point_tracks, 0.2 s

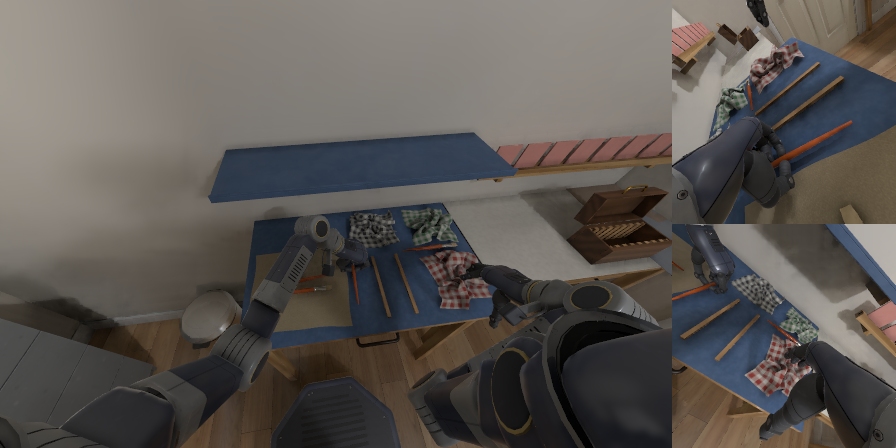R 344 178 538, 0 66 75, -15 -74 65, 96, tips 15 -12 123, 21 106 124, 4 106 125, -13 107 122, -28 104 102. L 55 148 714, 0 66 75, -99 10 -9, 0, tips 17 -35 106, 19 -56 107, 7 -45 65, -10 -41 58, -21 -40 53. Base. Head -9 49. Camera 1442, 0 -66 -75
0: (507.0, 272.2, 0.448)
1: (492.8, 321.9, 0.500)
2: (465.3, 275.4, 0.576)
3: (0.015, -0.012, 0.123)
4: (0.021, 0.106, 0.124)
5: (0.004, 0.106, 0.125)
6: (-0.013, 0.107, 0.122)
7: (-0.028, 0.104, 0.102)
10: (354.9, 247.6, 0.624)
11: (349.1, 269.8, 0.713)
12: (355.5, 269.0, 0.715)
13: (0.017, -0.035, 0.106)
14: (0.019, -0.056, 0.107)
15: (0.007, -0.045, 0.065)
16: (-0.010, -0.041, 0.058)
17: (-0.021, -0.040, 0.053)
base: (0.000, 0.000, 0.000)
head: (-0.149, 0.850)

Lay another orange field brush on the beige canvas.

0: (507.0, 272.3, 0.447)
1: (492.8, 322.0, 0.500)
2: (465.3, 275.4, 0.575)
10: (354.9, 245.8, 0.617)
11: (349.2, 268.4, 0.706)
12: (355.5, 267.7, 0.708)
13: (0.018, -0.038, 0.105)
14: (0.019, -0.053, 0.106)
15: (0.007, -0.044, 0.065)
17: (-0.021, -0.041, 0.052)
head: (-0.151, 0.850)
